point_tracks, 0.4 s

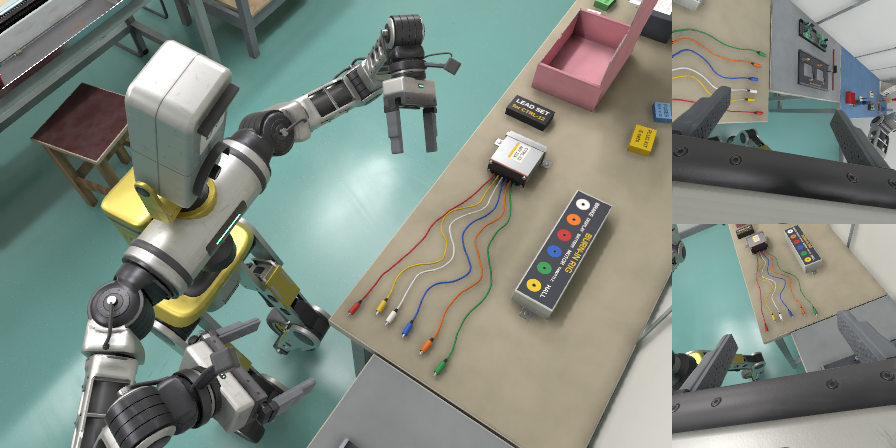R -80 181 782, 65 -18 74, 67 59 -44, 110. L 147 -144 1055, 10 99 7, -63 12 -76, 110. Base. Camera 1163, -7 -54 -84
0: (205.5, 389.3, 0.693)
1: (248.0, 323.2, 0.811)
2: (307.3, 388.9, 0.754)
10: (407.9, 80.1, 1.046)
11: (394.6, 146.0, 1.005)
12: (431.6, 144.9, 1.104)
base: (0.000, 0.000, 0.000)

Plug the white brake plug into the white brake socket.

0: (205.7, 389.4, 0.693)
1: (248.1, 323.2, 0.811)
2: (307.5, 388.9, 0.754)
10: (425.2, 122.7, 1.052)
11: (422.4, 191.4, 1.011)
12: (421.5, 183.4, 1.137)
